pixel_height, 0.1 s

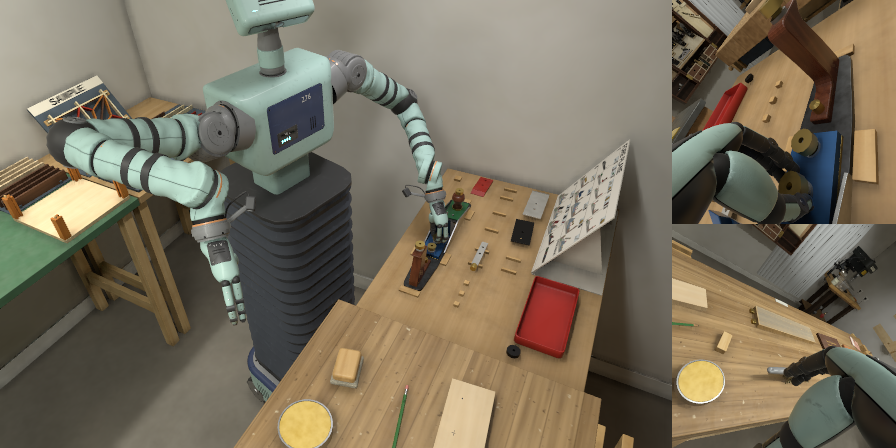R -209 662 613, 1 100 0, 29 0 -96, 81, tips 13 -10 103, 18 89 104, 3 90 105. L 266 1039 1188, 0 100 0, -33 0 94, 20, tips 15 -22 105, 20 -53 106, 5 -55 106. Base. Camera 1081, -3 63 77, 100 5 0

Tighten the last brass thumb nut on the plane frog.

R234296420500500500500 L436236042499458501503t499502500i499498500m500498500 B500500500
